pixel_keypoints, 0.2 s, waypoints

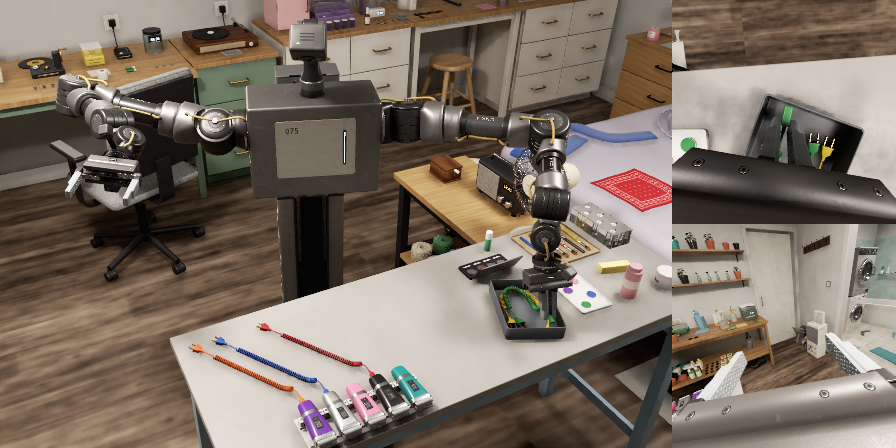R -506 -60 1424, -4 60 -80, -99 -12 -4, 110. L 535 226 1687, 11 96 26, -98 14 -10, 11. Camera 1159, 0 -84 -54

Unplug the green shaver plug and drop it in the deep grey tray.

R280412500294462500233451500 L705573509703640509710639509
